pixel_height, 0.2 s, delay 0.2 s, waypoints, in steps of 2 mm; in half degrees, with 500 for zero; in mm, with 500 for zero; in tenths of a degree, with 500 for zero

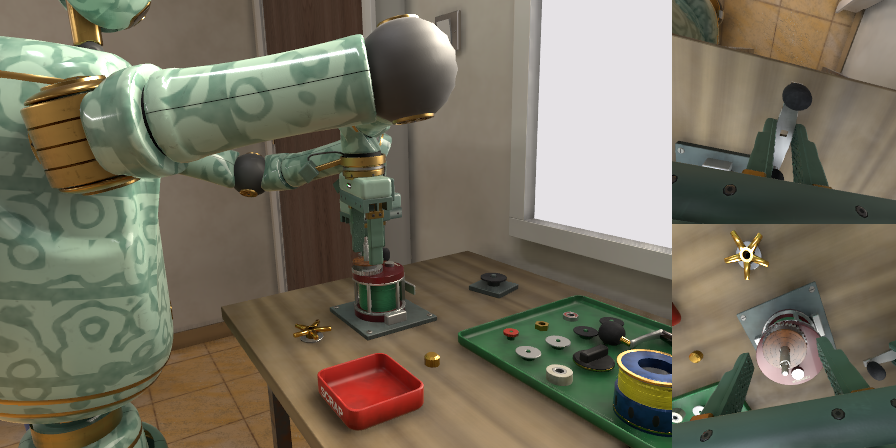R 36 227 756, 0 100 0, -29 0 96, 66. L 55 290 924, -1 100 0, 89 1 45, 17. Base. Camera 1146, -1 23 97, 100 6 0

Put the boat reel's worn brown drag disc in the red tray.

R366256454500500500500 L372255428500499500483 B500500500
